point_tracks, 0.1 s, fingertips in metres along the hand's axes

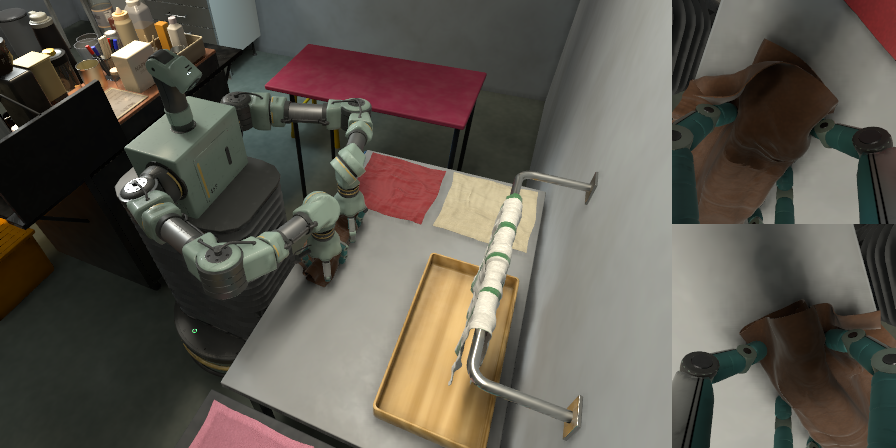R -27 125 1213, 4 68 73, -12 -72 68, 70, tips 0 -27 147, 43 25 146, -46 25 147. L 41 11 1316, 4 68 73, 80 -46 39, 70, tips 0 30 147, 48 -28 146, -38 -21 147. Base. Camera 1769, -4 -68 -73
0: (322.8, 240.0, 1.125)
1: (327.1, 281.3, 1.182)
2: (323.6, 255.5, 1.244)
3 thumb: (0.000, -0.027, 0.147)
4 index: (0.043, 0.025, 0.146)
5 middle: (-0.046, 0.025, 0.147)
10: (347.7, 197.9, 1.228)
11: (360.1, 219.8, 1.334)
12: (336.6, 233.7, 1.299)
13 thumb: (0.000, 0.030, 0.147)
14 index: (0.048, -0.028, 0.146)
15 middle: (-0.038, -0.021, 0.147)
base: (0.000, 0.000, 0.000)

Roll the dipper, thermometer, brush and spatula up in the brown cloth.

0: (322.8, 240.0, 1.125)
1: (327.1, 280.7, 1.184)
2: (323.7, 256.1, 1.242)
3 thumb: (0.000, -0.021, 0.147)
4 index: (0.042, 0.025, 0.147)
5 middle: (-0.046, 0.026, 0.147)
10: (347.7, 197.9, 1.228)
11: (357.8, 221.1, 1.330)
12: (338.9, 232.4, 1.302)
13 thumb: (0.000, 0.024, 0.147)
14 index: (0.048, -0.027, 0.146)
15 middle: (-0.033, -0.019, 0.147)
